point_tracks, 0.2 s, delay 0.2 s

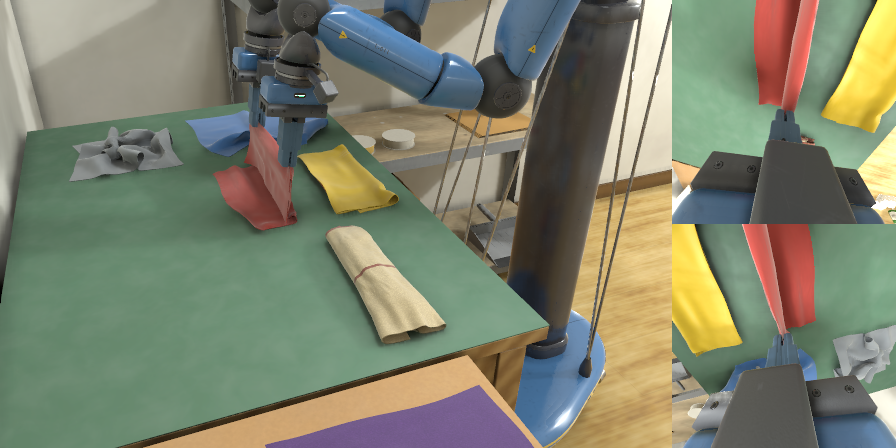R -144 -192 1137, -14 88 45, -92 5 -38, 2. L -77 -106 988, -14 89 44, 92 -4 38, 2. Base. Camera 1312, -2 -86 -50
0: (261.9, 51.6, 1.084)
1: (262.1, 117.9, 1.141)
2: (250.3, 117.7, 1.133)
10: (294.8, 81.4, 0.934)
11: (292.9, 156.1, 0.992)
12: (279.9, 156.1, 0.984)
base: (0.000, 0.000, 0.000)

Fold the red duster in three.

0: (263.0, 51.2, 1.083)
1: (262.0, 117.5, 1.141)
2: (251.3, 117.3, 1.133)
10: (295.1, 81.2, 0.934)
11: (292.6, 155.9, 0.991)
12: (280.5, 155.9, 0.984)
